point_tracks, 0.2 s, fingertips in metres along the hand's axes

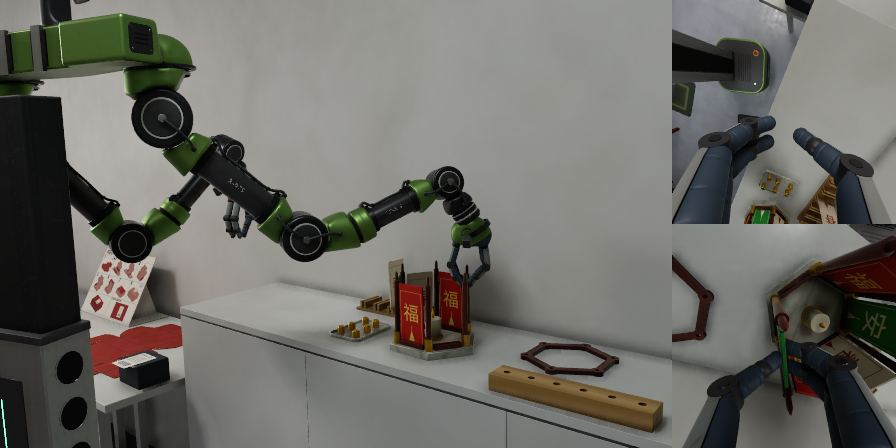R 304 130 1482, -4 96 27, -97 -10 21, 0, tips 0 -9 145, 12 8 146, -12 7 147. L -268 22 1775, -3 100 6, 43 -5 90, 19, tips 0 19 145, 12 -18 147, -12 -18 146. Base. Camera 509, -3 -99 -14
0: (470.4, 229.4, 1.449)
1: (469.7, 279.2, 1.479)
2: (461.0, 278.2, 1.484)
3 thumb: (0.000, -0.009, 0.145)
4 index: (0.012, 0.008, 0.146)
5 middle: (-0.012, 0.007, 0.147)
10: (239.8, 188.1, 1.767)
11: (243.0, 230.6, 1.792)
12: (235.1, 231.4, 1.757)
13 thumb: (0.000, 0.019, 0.145)
14 index: (0.012, -0.018, 0.147)
15 middle: (-0.012, -0.018, 0.146)
base: (0.000, 0.000, 0.000)

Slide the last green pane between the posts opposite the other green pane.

0: (469.7, 230.0, 1.450)
1: (469.1, 279.7, 1.481)
2: (460.4, 278.7, 1.485)
3 thumb: (0.000, -0.005, 0.144)
4 index: (0.012, 0.002, 0.144)
5 middle: (-0.012, 0.001, 0.144)
10: (239.8, 188.0, 1.767)
11: (243.0, 230.6, 1.792)
12: (235.1, 231.4, 1.757)
14 index: (0.012, -0.018, 0.146)
